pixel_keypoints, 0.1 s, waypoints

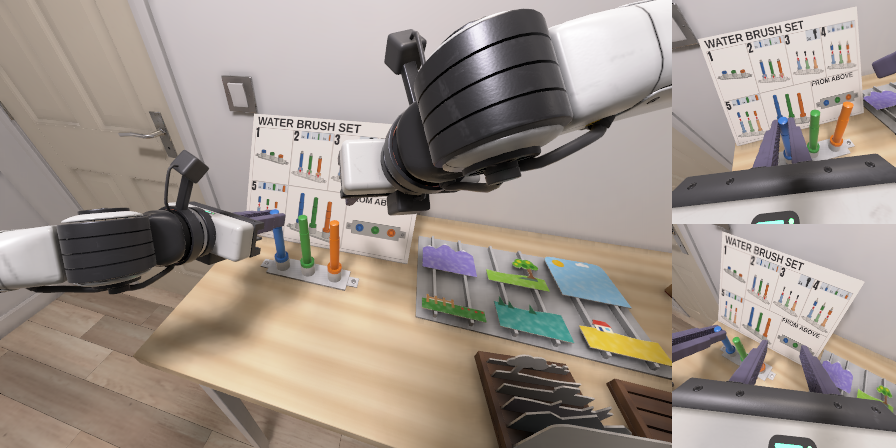R 57 -45 389, -9 8 99, 99 -6 9, 60. L -119 -11 469, 35 -12 93, 92 25 -31, 16. Base. Head -12 38. Camera 1272, 0 -79 -61

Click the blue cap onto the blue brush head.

R559425505510458504559454503 L393512531443503531434499520 B500500500 E502500
